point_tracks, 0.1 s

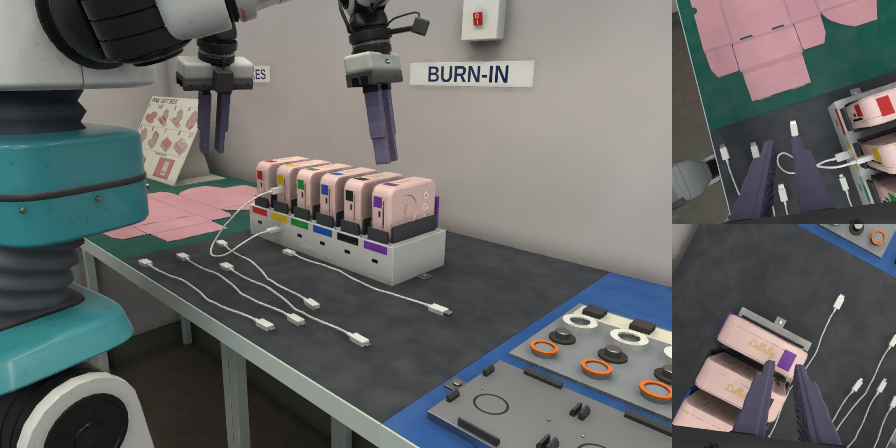R 86 -116 888, 15 97 20, -46 25 -85, 22. L -240 -151 1010, -17 84 51, 83 -16 53, 19. Base. Camera 349, 0 -96 -28
0: (375.6, 82.5, 0.865)
1: (389.9, 153.0, 0.906)
2: (380.6, 156.4, 0.871)
10: (214.0, 84.0, 0.948)
11: (220.4, 144.0, 1.020)
12: (201.1, 145.6, 1.000)
base: (0.000, 0.000, 0.000)

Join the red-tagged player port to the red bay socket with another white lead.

0: (376.2, 82.7, 0.864)
1: (390.5, 153.3, 0.905)
2: (381.2, 156.7, 0.870)
10: (214.4, 84.0, 0.948)
11: (220.7, 144.0, 1.020)
12: (201.4, 145.6, 0.999)
base: (0.007, -0.001, -0.099)
